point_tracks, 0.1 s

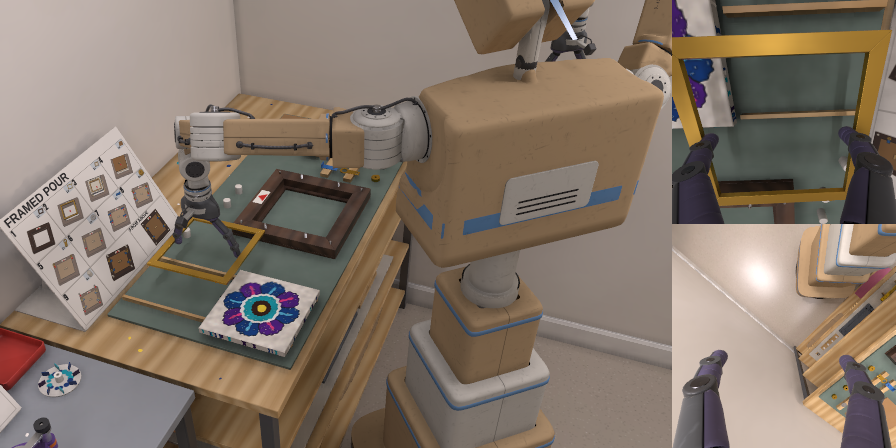R 562 -350 1763, 0 79 61, -94 20 -27, 126, tips 0 -74 146, 0 74 147. L -306 52 1647, -1 79 61, -94 -22 26, 126, tips 0 72 145, 0 -83 141. Base. Camera 1937, 1 -79 -61
0: (568.8, 37.9, 1.690)
1: (583.6, 79.3, 1.782)
2: (533.8, 87.8, 1.743)
3: (0.000, -0.074, 0.146)
4: (0.000, 0.074, 0.147)
10: (198.9, 203.7, 1.574)
11: (177.0, 238.2, 1.666)
12: (232.5, 252.1, 1.628)
13: (0.000, 0.072, 0.145)
14: (0.000, -0.083, 0.141)
base: (0.000, 0.000, 0.000)

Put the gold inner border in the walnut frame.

0: (568.7, 37.9, 1.690)
1: (583.4, 79.3, 1.783)
2: (533.6, 87.8, 1.743)
10: (220.4, 191.7, 1.611)
11: (198.2, 226.2, 1.704)
12: (252.9, 239.3, 1.665)
13: (0.000, 0.084, 0.140)
14: (0.000, -0.098, 0.132)
